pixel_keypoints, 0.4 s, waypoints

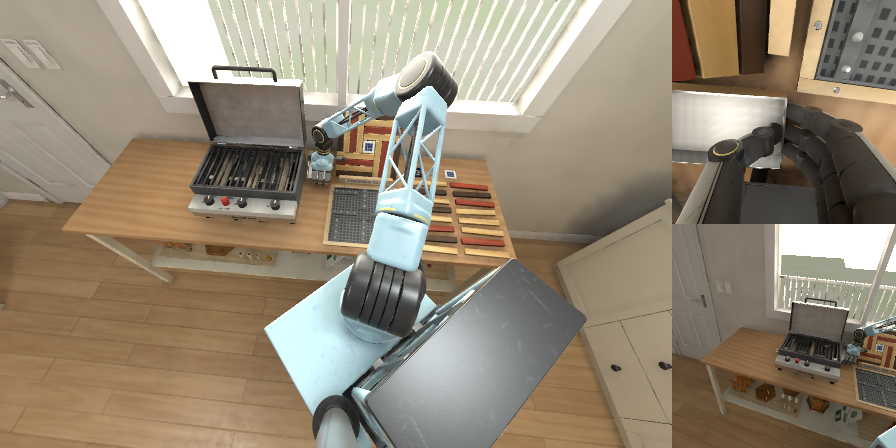R -77 -223 1228, -12 52 85, -2 85 -52, 0, tips 0 -12 175, 30 10 177, 0 9 178, -30 9 178. Base. Camera 954, 0 -53 -85

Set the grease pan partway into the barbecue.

R480442426479466432478470432t500513494i500494498m500493497r500493497 B500500500
